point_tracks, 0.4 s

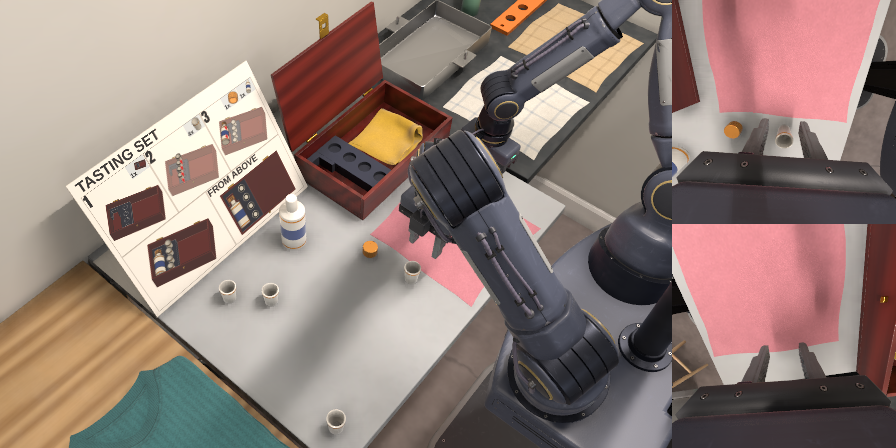R 295 -96 1433, -1 60 80, -71 -57 42, 42. L 170 37 1326, -1 61 79, 74 53 -41, 43. Base. Camera 1149, 1 -61 -80
0: (490.3, 135.1, 1.337)
1: (491.4, 184.4, 1.420)
2: (467.4, 168.2, 1.446)
10: (432.1, 202.5, 1.231)
11: (438.1, 251.7, 1.313)
12: (411.7, 233.8, 1.338)
base: (0.000, 0.000, 0.000)

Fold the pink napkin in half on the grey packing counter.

0: (491.3, 160.0, 1.371)
1: (492.8, 206.4, 1.454)
2: (468.5, 191.0, 1.479)
10: (435.2, 212.9, 1.290)
11: (440.9, 259.2, 1.372)
12: (415.6, 241.7, 1.398)
